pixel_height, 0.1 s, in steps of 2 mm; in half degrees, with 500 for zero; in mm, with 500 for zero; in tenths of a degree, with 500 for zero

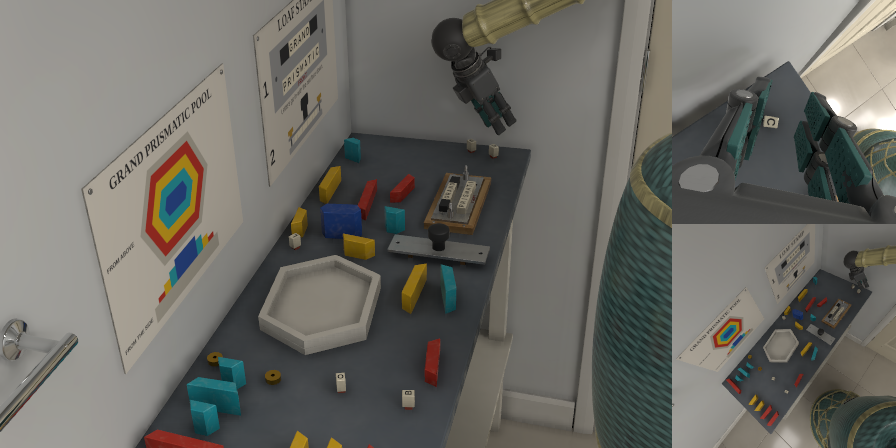R 311 844 1778, 46 87 18, 37 -1 -93, 35. Base. Camera 1791, -3 52 85, 100 5 0

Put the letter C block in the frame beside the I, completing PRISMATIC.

R497121468501490500500 B500500500
